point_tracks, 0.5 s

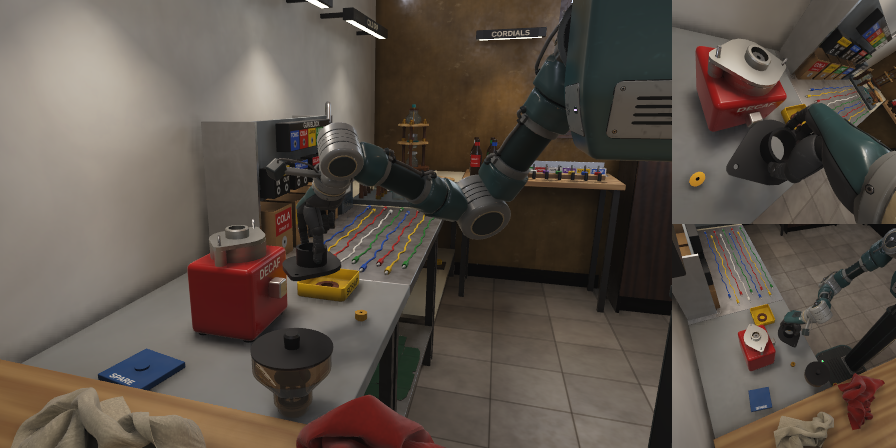R -46 51 905, 0 97 24, -37 -23 90, 34, tips 15 13 124, 15 78 125, 6 45 62, -10 43 56, -22 41 51. Base. Camera 1167, -1 -97 -25
0: (309.7, 186.9, 0.875)
1: (315.2, 253.9, 0.880)
2: (306.0, 246.0, 0.929)
3: (0.015, 0.013, 0.124)
4: (0.015, 0.078, 0.125)
5: (0.006, 0.045, 0.062)
6: (-0.010, 0.043, 0.056)
7: (-0.022, 0.041, 0.051)
base: (0.000, 0.000, 0.000)

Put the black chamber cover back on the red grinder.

0: (270.8, 139.2, 0.892)
1: (275.5, 204.4, 0.903)
2: (270.3, 200.7, 0.938)
3: (0.016, 0.028, 0.123)
4: (0.017, 0.063, 0.123)
6: (-0.011, 0.043, 0.056)
